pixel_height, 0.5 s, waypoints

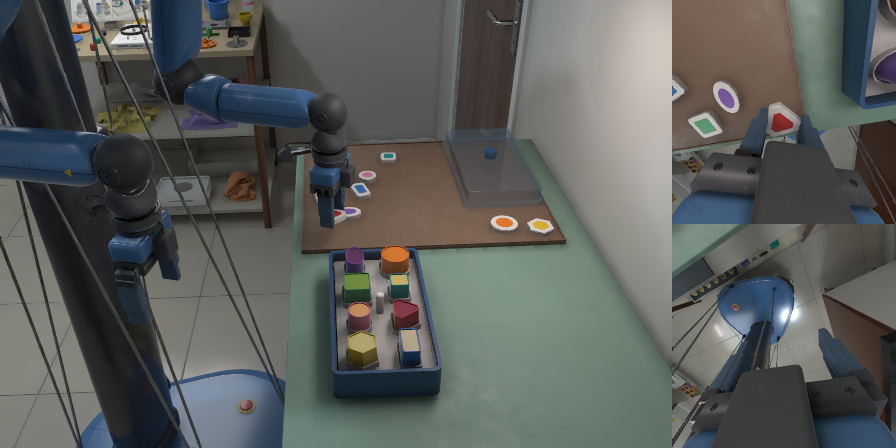R -290 627 751, 0 100 0, -23 0 -97, 94. L -28 720 1096, 0 100 0, -37 0 -93, 44. Base. Camera 793, -2 56 83, 100 3 0

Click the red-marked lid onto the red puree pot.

R155292166 L352228104500505500489 B500500500
